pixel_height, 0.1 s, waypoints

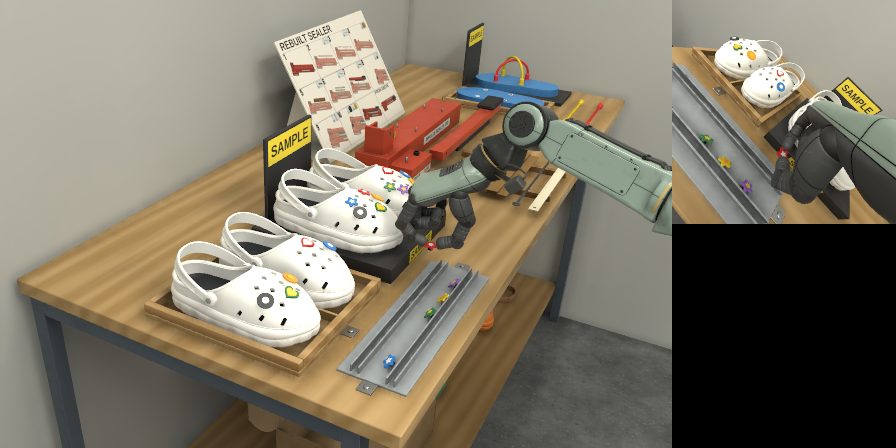R 171 604 1055, -5 100 2, -97 -6 23, 5, tips 22 38 129, 24 70 131, 8 52 81, -14 50 73. Base. Camera 644, 1 47 88, 100 -2 0

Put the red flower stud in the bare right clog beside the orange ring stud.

R422235064499503499495t500502498i500497499m500500500r500499500 B500500500
